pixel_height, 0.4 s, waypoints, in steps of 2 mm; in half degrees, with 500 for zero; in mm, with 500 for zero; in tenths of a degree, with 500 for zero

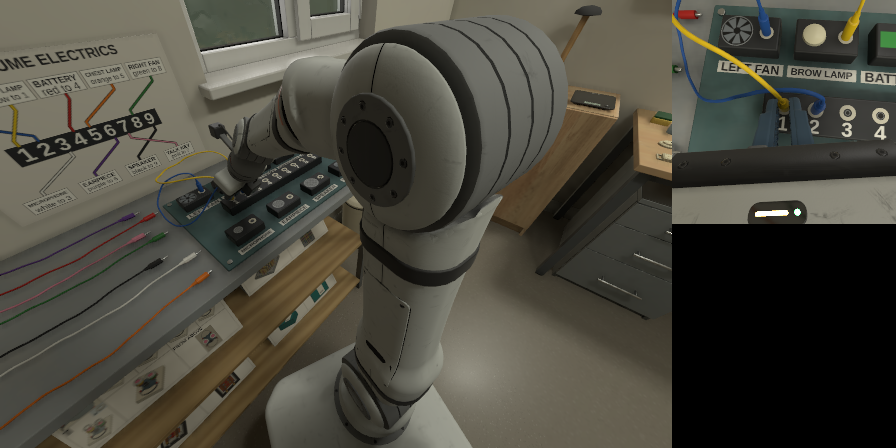R -264 385 487, -54 78 32, 51 -1 86, 11. Base. Camera 1245, 0 71 70, 100 0 0

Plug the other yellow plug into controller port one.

R231192430500500501518 B500500500
